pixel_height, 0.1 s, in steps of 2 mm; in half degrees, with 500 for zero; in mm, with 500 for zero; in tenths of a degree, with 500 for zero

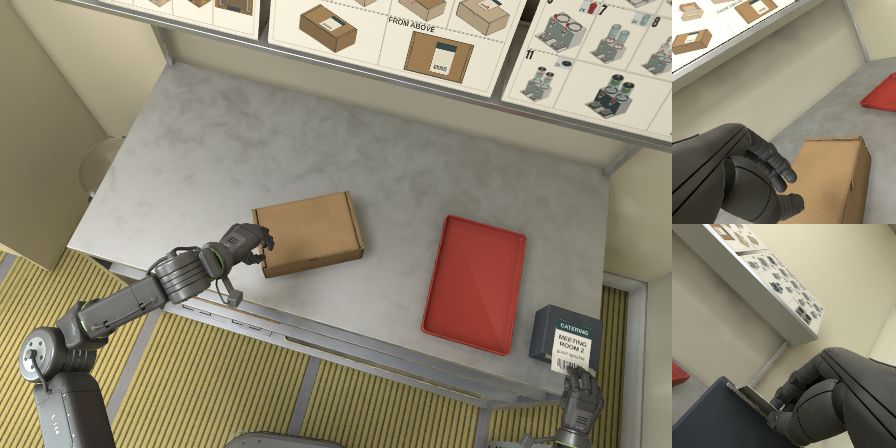R 506 1025 106, 27 53 81, 16 -85 50, 0, tips 13 35 103, 18 44 105, 3 45 104, -10 44 102, -23 42 92. L -119 892 318, 30 95 11, -47 24 -85, 10, tips 13 -28 105, 18 -51 105, 3 -51 105, -11 -51 102, -23 -53 92. Base. Camera 1829, 2 92 39, 100 -2 0

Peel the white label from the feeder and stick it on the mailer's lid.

R575376413500500500501t501511496i499492497m500497499r500498499l500500500 L263251469500500500501t500500500i500500500m500500500r500500500 B500500500
